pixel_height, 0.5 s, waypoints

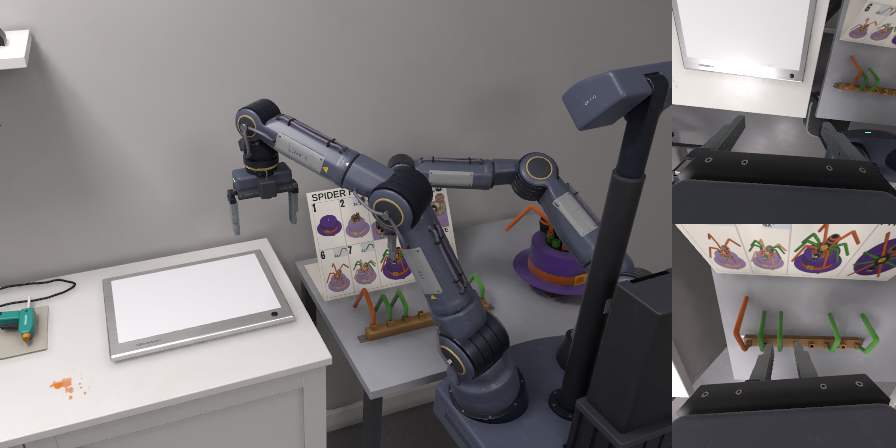R 162 859 1360, 3 100 -4, 89 0 46, 29. L -146 645 1137, 0 100 0, 93 0 38, 110. Base. Camera 1048, 0 50 87, 100 0 0

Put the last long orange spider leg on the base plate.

R364275146499514500500 L264222402500500500500 B500500500
